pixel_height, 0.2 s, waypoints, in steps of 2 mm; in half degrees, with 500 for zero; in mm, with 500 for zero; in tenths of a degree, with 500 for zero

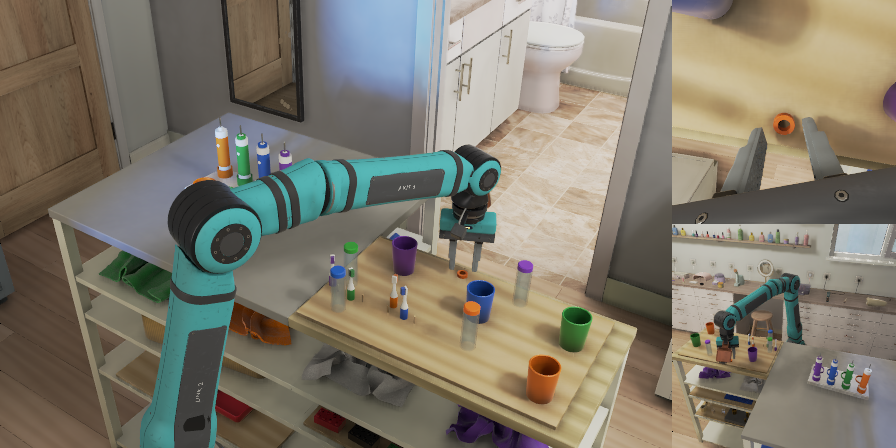R 259 934 1276, 0 100 0, -99 0 16, 36. Base. Camera 1856, -1 55 84, 100 1 0

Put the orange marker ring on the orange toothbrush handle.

R462269452500500500500 B500501500
